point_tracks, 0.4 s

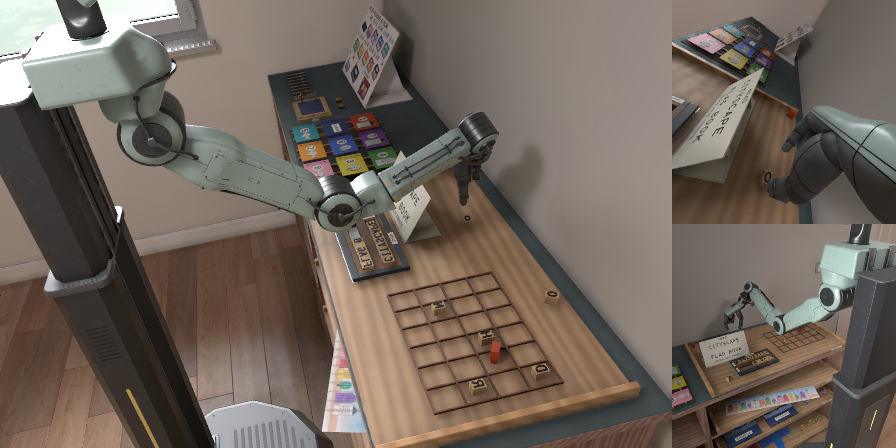R 321 -84 1490, 11 80 58, 9 -59 80, 31, tips 19 21 148, 20 91 150, 8 52 89, -13 48 80. Base. Camera 1802, -12 -80 -58
0: (461.8, 148.6, 1.420)
1: (461.8, 195.5, 1.470)
2: (460.1, 184.6, 1.510)
3: (0.019, 0.021, 0.148)
4: (0.020, 0.091, 0.150)
5: (0.008, 0.052, 0.089)
6: (-0.013, 0.048, 0.080)
base: (0.000, 0.000, 0.000)

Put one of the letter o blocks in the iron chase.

0: (467.3, 165.9, 1.452)
1: (468.4, 211.1, 1.502)
2: (465.0, 199.9, 1.543)
3: (0.019, 0.022, 0.148)
4: (0.019, 0.090, 0.150)
5: (0.008, 0.053, 0.089)
6: (-0.013, 0.048, 0.079)
